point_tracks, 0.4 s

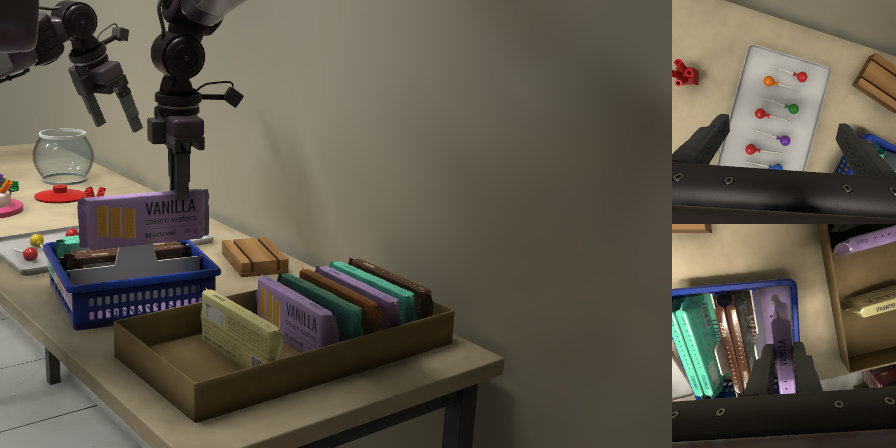R -245 -53 1416, -4 96 29, 45 27 -85, 18. L -422 -196 1747, 25 83 49, 74 16 -65, 110. Base. Camera 564, 4 -96 -28
0: (177.4, 112.4, 1.382)
1: (174.6, 185.8, 1.432)
2: (181.9, 191.8, 1.400)
10: (91.8, 63.7, 1.688)
11: (136.3, 123.9, 1.705)
12: (96.5, 118.2, 1.789)
base: (0.000, 0.000, 0.000)

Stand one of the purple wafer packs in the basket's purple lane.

0: (174.3, 154.6, 1.400)
1: (171.7, 226.2, 1.448)
2: (178.3, 232.2, 1.418)
10: (91.8, 63.8, 1.688)
11: (136.3, 124.0, 1.705)
12: (96.6, 118.2, 1.789)
